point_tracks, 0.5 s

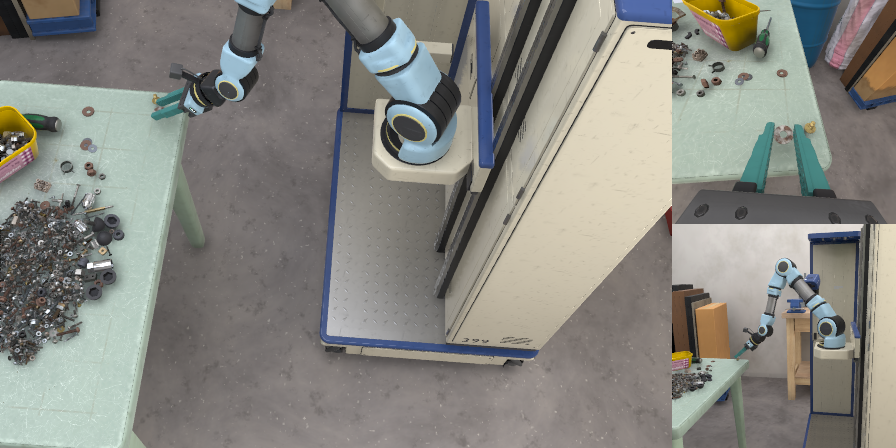R -383 -251 1665, -77 15 62, 19 -88 44, 26. Camera 1440, 4 -45 -89
0: (195.0, 93.9, 1.590)
1: (155.9, 116.3, 1.655)
2: (162.0, 99.3, 1.675)

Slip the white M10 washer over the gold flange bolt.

0: (189.1, 77.3, 1.609)
1: (151.0, 95.4, 1.678)
2: (157.4, 81.9, 1.694)
